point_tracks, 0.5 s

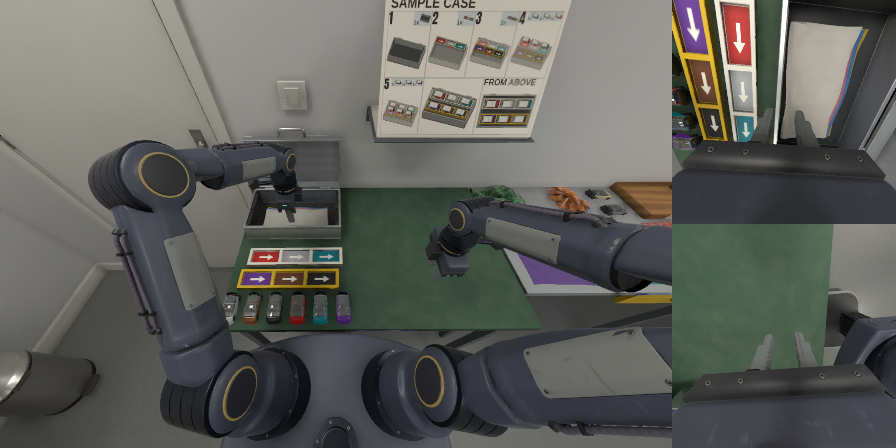R 262 122 600, 0 62 79, 0 79 -62, 30. L -148 -32 755, 0 62 79, -1 -79 62, 31. Base. Head 0 52. Camera 706, 0 -61 -79
0: (451.1, 244.3, 0.505)
1: (430.4, 260.2, 0.615)
2: (435.4, 277.3, 0.584)
10: (285.0, 187.0, 0.660)
11: (292.0, 207.9, 0.770)
12: (290.3, 219.3, 0.739)
base: (0.000, 0.000, 0.000)
head: (0.001, 0.909)

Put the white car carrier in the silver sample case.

0: (451.2, 244.3, 0.505)
1: (430.4, 260.2, 0.615)
2: (435.5, 277.3, 0.584)
10: (284.0, 189.3, 0.644)
11: (292.0, 205.4, 0.768)
12: (288.7, 227.6, 0.709)
